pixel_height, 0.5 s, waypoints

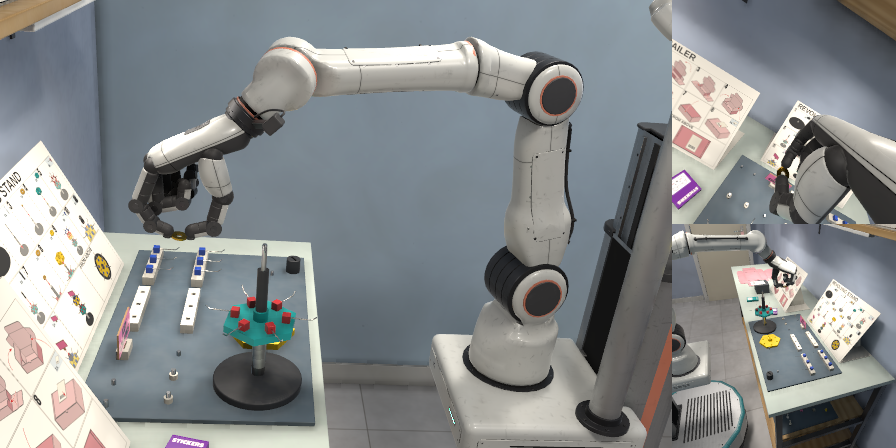R -194 462 964, -6 99 -11, -100 -6 -7, 6, tips 24 46 155, 26 82 157, 9 63 91, -15 60 82, -31 59 74. Base. Camera 721, 4 40 92, 100 -9 0

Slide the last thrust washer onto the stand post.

R265226278502568499494t501504499i500497499m500500500r500500500l501500500 B500500500
